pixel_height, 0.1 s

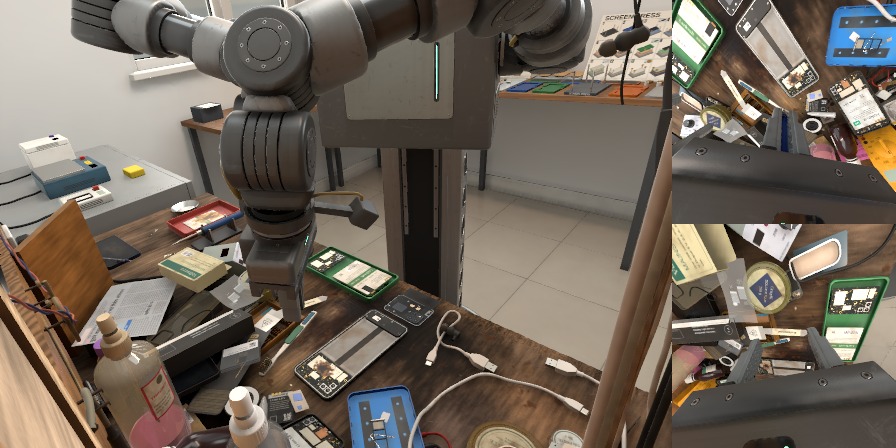R -122 329 555, -1 98 -21, 60 17 78, 63. L -87 310 385, -8 98 16, -17 14 -98, 8. Base. Camera 425, -5 47 88, 99 11 0

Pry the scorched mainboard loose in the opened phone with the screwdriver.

R316264079487506498494 L298327091489536500492 B500500500
